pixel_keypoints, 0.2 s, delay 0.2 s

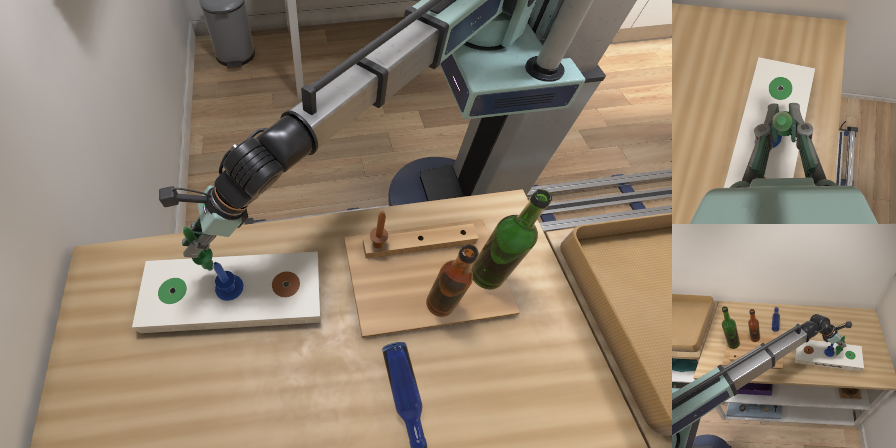R -270 41 773, -62 57 54, -30 -81 50, 13. Camera 854, -1 -53 -85

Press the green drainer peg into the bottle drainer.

R379484494350546498349532490
